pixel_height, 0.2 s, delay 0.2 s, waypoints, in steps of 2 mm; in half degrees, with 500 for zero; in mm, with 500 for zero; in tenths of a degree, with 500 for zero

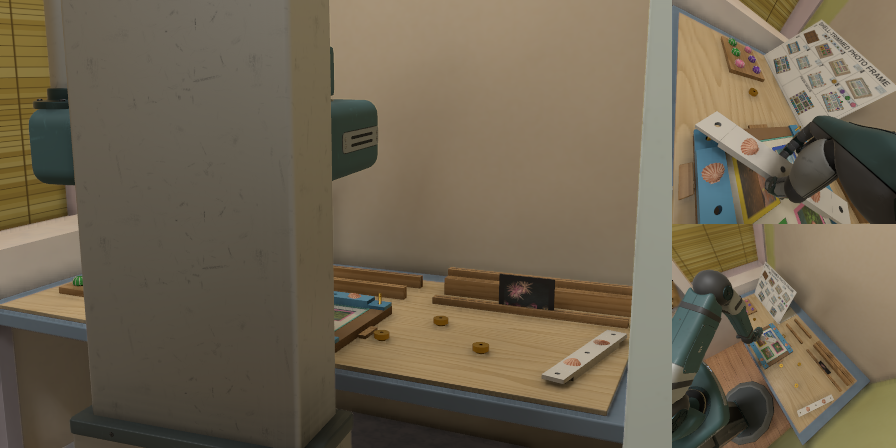R -168 373 1366, 0 100 0, -17 0 99, 17, tips 15 25 124, 15 68 125, 6 44 63. Base. Camera 1259, 0 19 98, 100 1 0

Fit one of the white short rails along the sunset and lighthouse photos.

R244284441500500500486t502513497i502487497m500500500 B500500500
